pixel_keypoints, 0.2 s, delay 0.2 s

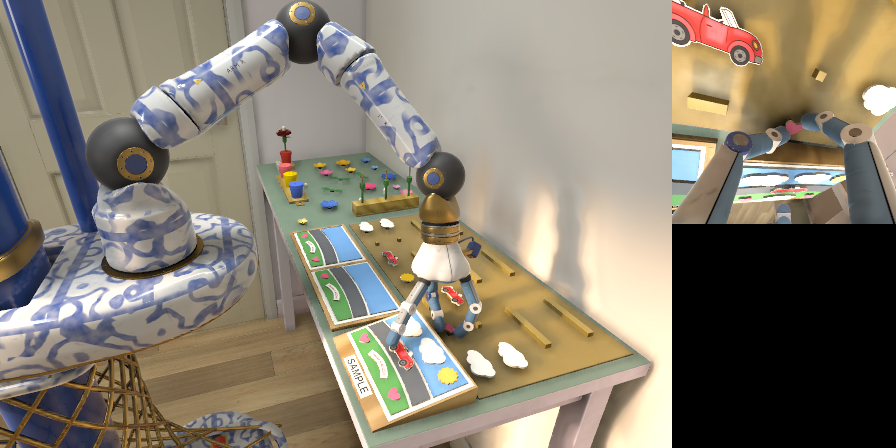R 175 172 681, 5 98 20, 13 19 -97, 79, tips 0 -1 143, 25 15 147, -97 56 127. Base. Camera 470, -3 -90 -44

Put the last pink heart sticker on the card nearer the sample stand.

R602544496593630493615666500t500500500i498499500m500500500 B500500500
